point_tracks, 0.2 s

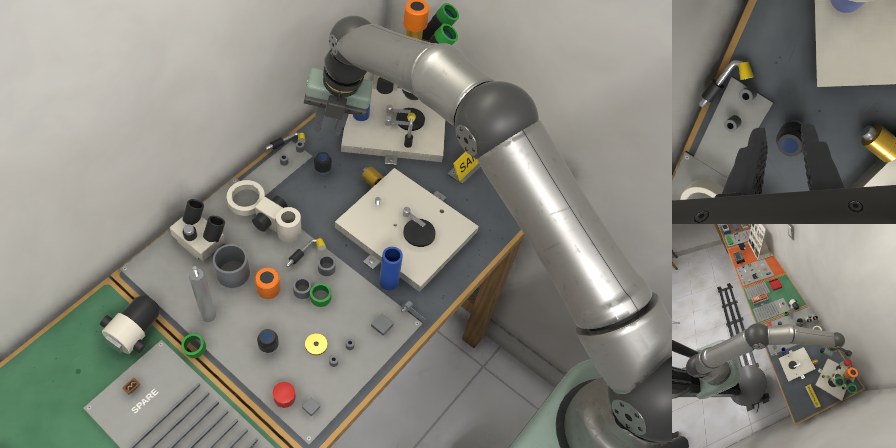R -14 -182 1358, -19 50 85, 97 20 9, 27. Base. Camera 1118, 1 -56 -83
0: (339.9, 82.2, 1.256)
1: (315.1, 122.2, 1.355)
2: (339.8, 127.7, 1.360)
base: (0.000, 0.000, 0.000)

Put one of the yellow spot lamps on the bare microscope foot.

0: (320.3, 77.7, 1.272)
1: (297.4, 111.3, 1.378)
2: (322.0, 114.2, 1.385)
